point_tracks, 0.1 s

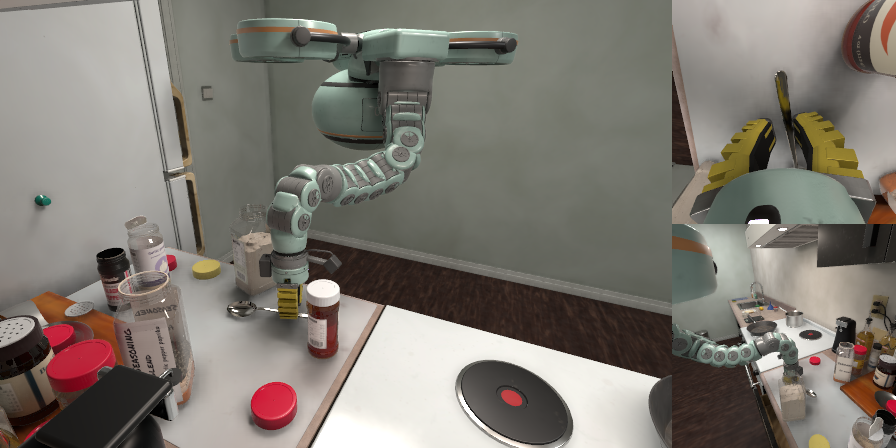R -89 163 702, -2 94 35, -5 35 -93, 22. Camera 450, 2 -92 -39
0: (288.6, 249.9, 0.659)
1: (292.2, 298.6, 0.721)
2: (288.5, 310.6, 0.682)

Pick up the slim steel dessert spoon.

0: (288.8, 251.2, 0.667)
1: (291.8, 302.6, 0.720)
2: (288.3, 312.8, 0.681)
